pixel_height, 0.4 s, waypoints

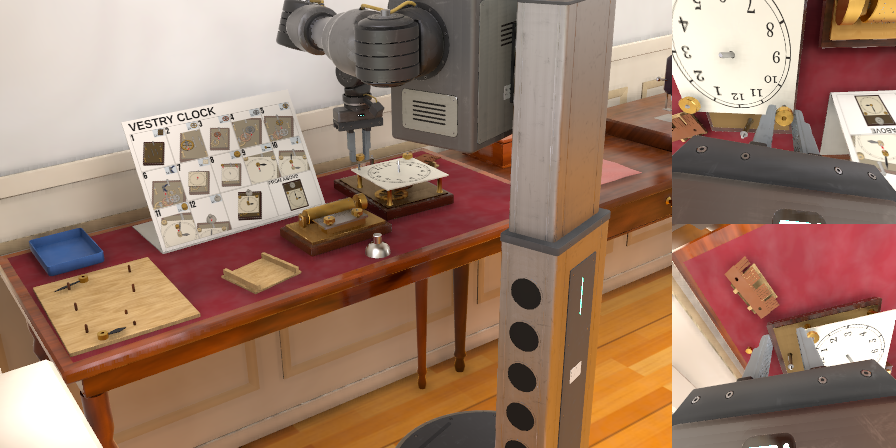R 164 587 2008, 1 100 1, 46 0 -89, 35. L 26 625 1880, 0 100 0, -95 0 -31, 23. Base. Camera 738, -2 39 92, 100 5 0

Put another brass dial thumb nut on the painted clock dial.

R411121151500500500500 L358156109500500500477 B500500500
